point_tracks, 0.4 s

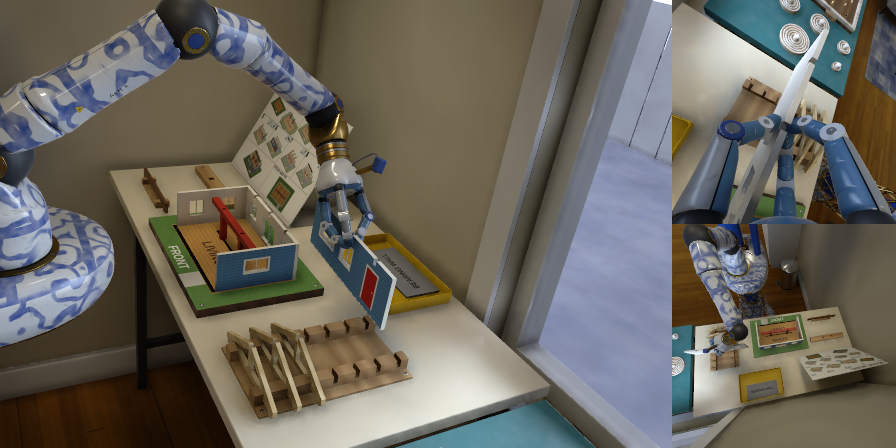R 25 31 1167, 19 96 -18, -88 9 -46, 3, tips 0 -12 146, 6 6 143, -5 6 144. Base. Camera 764, 13 -88 -46
0: (336.3, 176.3, 1.189)
1: (354.8, 239.6, 1.173)
2: (343.6, 240.9, 1.162)
3: (0.000, -0.012, 0.146)
4: (0.006, 0.006, 0.143)
5: (-0.005, 0.006, 0.144)
base: (0.000, 0.000, 0.000)

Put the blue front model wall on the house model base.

0: (291.8, 158.5, 1.233)
1: (310.7, 218.9, 1.217)
2: (296.5, 220.3, 1.204)
3: (0.000, 0.008, 0.134)
4: (-0.012, -0.007, 0.129)
5: (0.013, -0.008, 0.128)
